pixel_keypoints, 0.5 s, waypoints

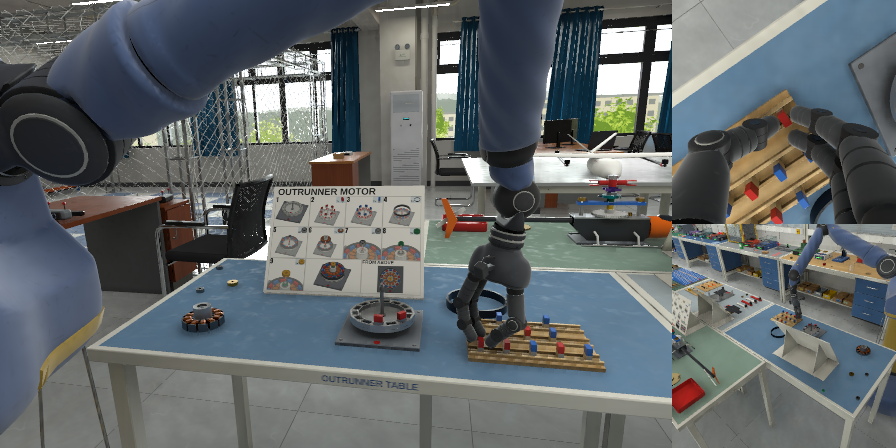R 279 206 846, -12 96 26, -64 -28 71, 10, tips 0 -17 176, 15 16 178, -15 16 178. Base. Camera 441, -4 -97 -23

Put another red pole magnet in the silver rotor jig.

R660576502651669505641660499t500502500i500498499m500493500 B500500500
